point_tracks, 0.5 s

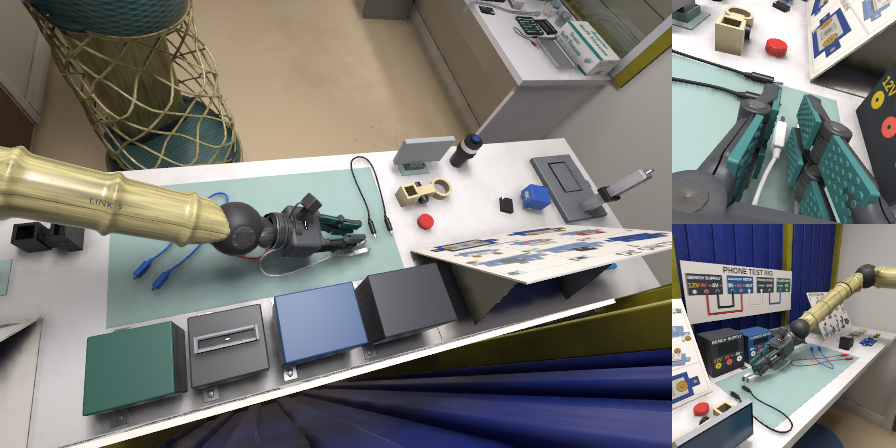R 28 22 652, 81 6 58, 22 89 -40, 17. Base. Camera 1426, 20 -44 -88
0: (296.0, 231.0, 0.582)
1: (346.6, 225.4, 0.659)
2: (350.9, 242.2, 0.644)
base: (0.000, 0.000, 0.000)

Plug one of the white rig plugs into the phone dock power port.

0: (294.9, 235.5, 0.597)
1: (344.5, 229.5, 0.674)
2: (348.7, 246.0, 0.659)
